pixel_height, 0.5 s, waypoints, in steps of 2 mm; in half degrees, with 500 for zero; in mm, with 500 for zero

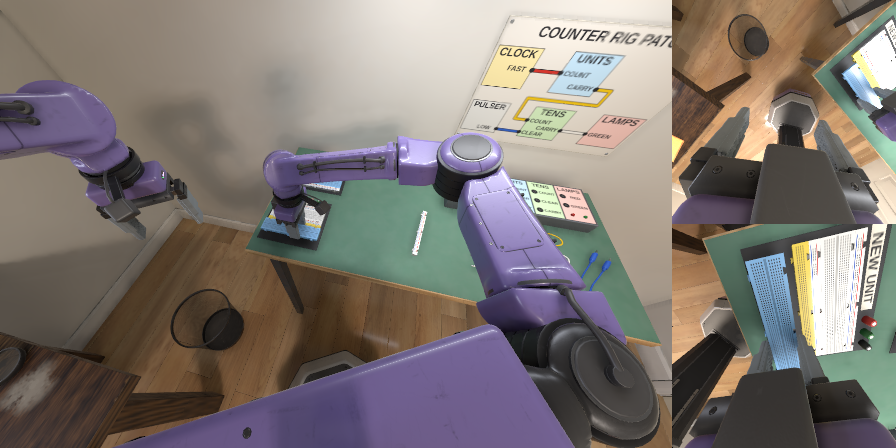R -107 545 367, 1 100 -1, 25 0 97, 37. L -322 374 264, 0 100 0, 93 0 36, 94. Camera 1419, 0 82 57, 100 0 0

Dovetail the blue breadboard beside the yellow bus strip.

R294228432501500501490 L169222523
